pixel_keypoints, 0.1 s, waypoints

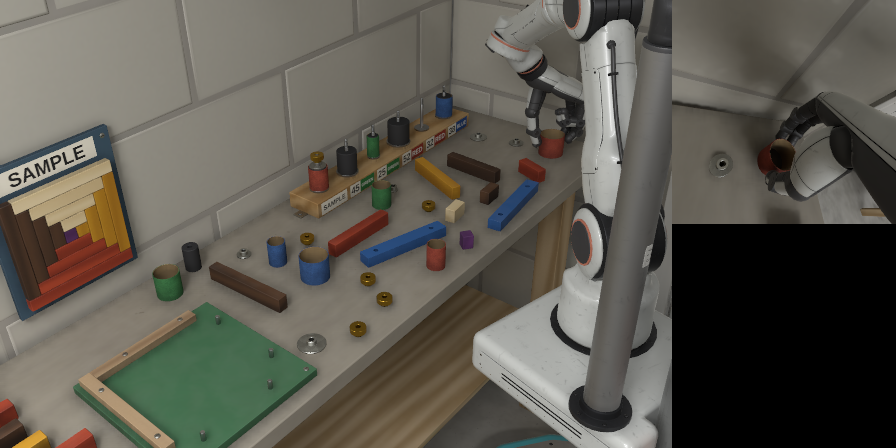R 495 -202 1732, 5 84 54, 95 -20 23, 53, tips 22 30 177, 34 104 178, 9 104 178, -14 57 94, -31 55 85. Base. Camera 832, -5 -84 -54

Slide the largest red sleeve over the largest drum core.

R719294500700372500726363500t500499500i500494500m500494500r500499500l500500500 B500501500
